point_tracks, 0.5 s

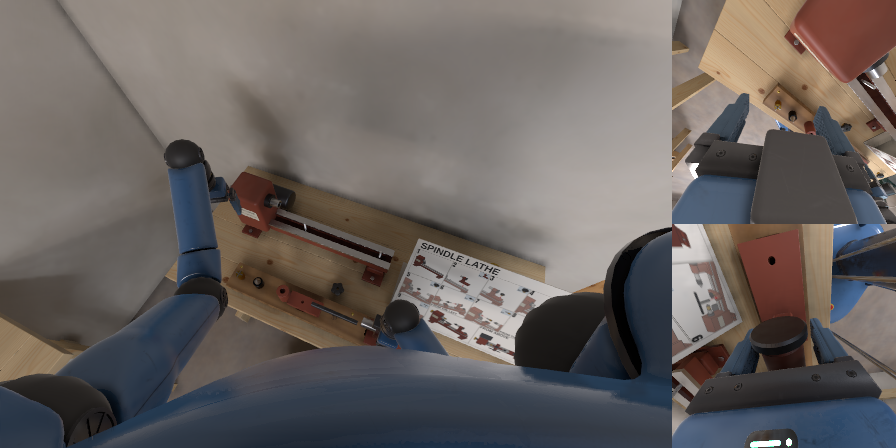R 141 316 806, -1 50 86, -38 80 -47, 70. L -336 -37 818, 0 50 86, 99 -12 7, 94. Base. Camera 1718, 0 -50 -86
0: (391.9, 325.2, 0.703)
1: (389.0, 318.1, 0.827)
2: (379.4, 348.9, 0.785)
10: (202.7, 184.6, 0.714)
11: (239.3, 207.9, 0.822)
12: (199.4, 212.6, 0.814)
base: (0.000, 0.000, 0.000)

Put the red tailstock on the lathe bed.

0: (391.7, 325.3, 0.702)
1: (387.2, 323.7, 0.819)
2: (381.3, 343.0, 0.793)
10: (202.6, 184.6, 0.714)
11: (239.3, 207.9, 0.822)
12: (199.3, 212.6, 0.814)
